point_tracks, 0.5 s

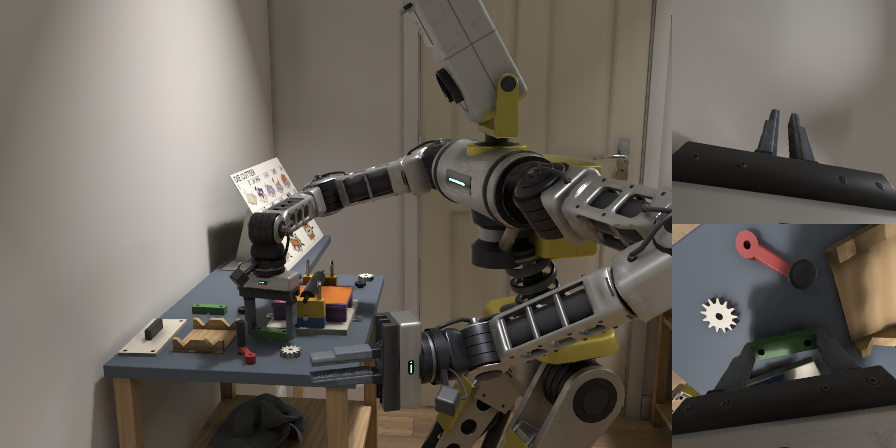R -129 212 1335, 3 98 21, -93 -5 36, 75. L -19 175 810, -98 7 -19, -2 -98 -21, 13. Base. Camera 511, -2 -98 -21
0: (267.7, 271.7, 1.309)
1: (292.1, 332.3, 1.318)
2: (249.3, 326.9, 1.352)
10: (414.6, 357.2, 0.832)
11: (319.1, 354.6, 0.806)
12: (319.9, 380.1, 0.813)
base: (0.000, 0.000, 0.000)

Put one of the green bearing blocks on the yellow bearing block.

0: (275.2, 220.0, 1.300)
1: (297.9, 280.8, 1.313)
2: (258.2, 277.8, 1.339)
10: (414.7, 357.2, 0.832)
11: (319.2, 354.6, 0.806)
12: (320.0, 380.1, 0.813)
